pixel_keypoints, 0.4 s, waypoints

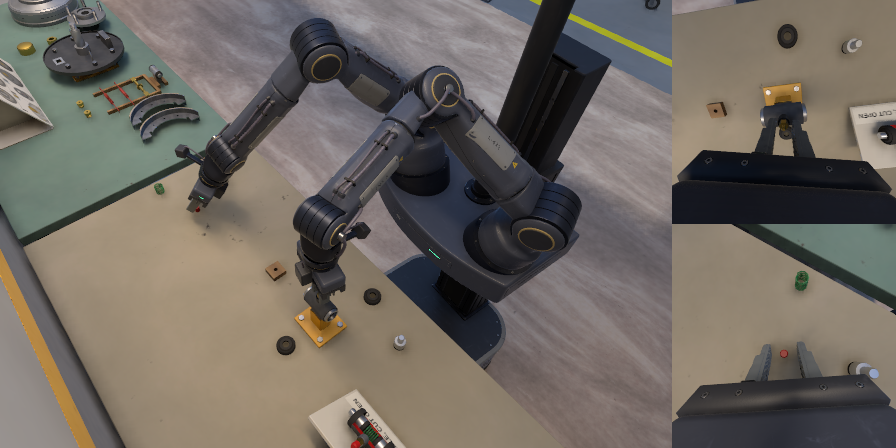R -363 -59 1192, -54 44 72, 19 -77 61, 36. L -31 135 920, -3 62 79, 46 71 -54, 22. Base. Camera 946, 2 -62 -79

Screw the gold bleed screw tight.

R375429500 L483550501493603510473596492 B500500500
